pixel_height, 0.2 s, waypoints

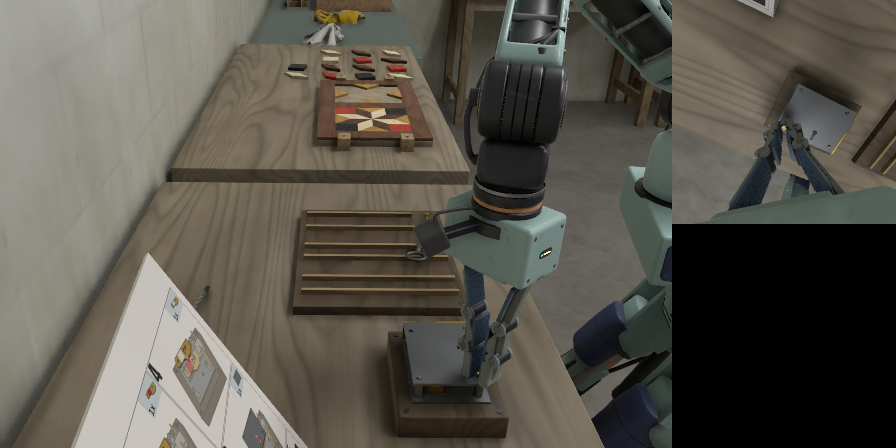R 160 443 551, -1 100 0, -66 0 75, 8. Base. Camera 520, 1 46 89, 100 -1 0

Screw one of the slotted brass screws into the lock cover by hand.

R481361077500526500497 B500500500
